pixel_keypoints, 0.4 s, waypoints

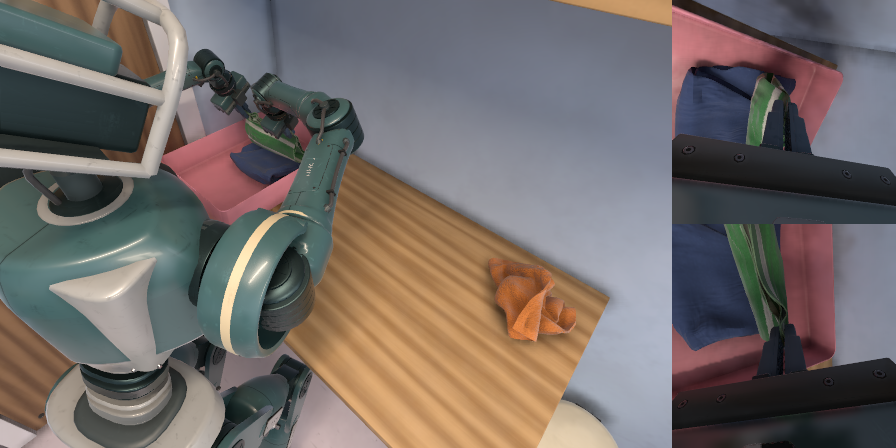R -135 -266 1041, 11 22 97, 54 -83 13, 4. L -281 -346 1115, 22 30 93, 54 -83 14, 4. Base. Camera 1475, 2 -69 -72

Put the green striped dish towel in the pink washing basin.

R440336501450370501453364500 L389302501410335501406341502 B500500500
